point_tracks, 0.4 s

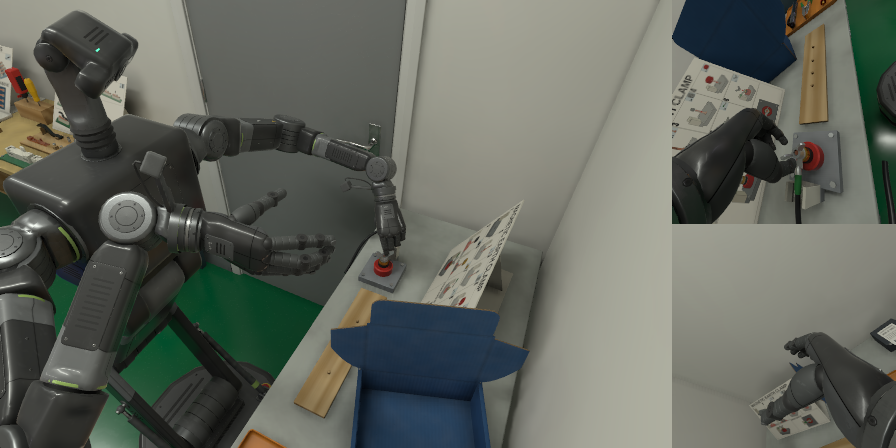R -48 -8 615, 77 -31 56, 61 61 -50, 96, tips 15 -12 123, 21 106 124, 4 106 125, -13 107 122, -28 104 102. L 138 66 1219, 11 74 66, -9 -66 75, 13, tips 15 -27 125, 15 -67 125, 6 -43 74, -10 -41 66, -22 -39 60. Base. Camera 962, 0 -75 -66
0: (224.1, 246.0, 0.547)
1: (278.8, 193.7, 0.644)
2: (325.6, 243.4, 0.586)
3: (0.015, -0.012, 0.123)
4: (0.021, 0.106, 0.124)
5: (0.004, 0.106, 0.125)
6: (-0.013, 0.107, 0.122)
7: (-0.028, 0.104, 0.102)
10: (382.5, 214.5, 1.139)
11: (383.0, 242.5, 1.231)
12: (385.1, 250.6, 1.207)
13: (0.015, -0.027, 0.125)
14: (0.015, -0.067, 0.125)
15: (0.006, -0.043, 0.074)
16: (-0.010, -0.041, 0.066)
17: (-0.022, -0.039, 0.060)
base: (0.000, 0.000, 0.000)

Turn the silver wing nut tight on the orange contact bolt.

0: (224.2, 245.8, 0.547)
1: (279.0, 193.5, 0.643)
2: (325.7, 243.2, 0.585)
10: (387.1, 213.3, 1.133)
11: (379.7, 242.7, 1.222)
12: (389.0, 248.2, 1.206)
13: (0.014, -0.028, 0.125)
17: (-0.021, -0.039, 0.060)
